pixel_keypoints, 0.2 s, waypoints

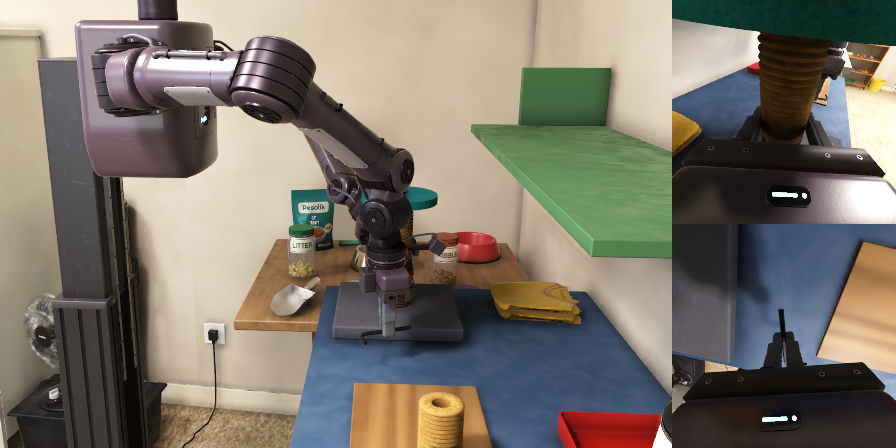R 89 179 1174, 3 94 33, 23 32 -92, 6. L 128 54 1363, 28 45 -85, -96 7 -28, 57. Base. Camera 556, 0 -96 -26

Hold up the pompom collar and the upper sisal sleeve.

R549589512546681503550689507 L542492499547533500577529498 B500500500
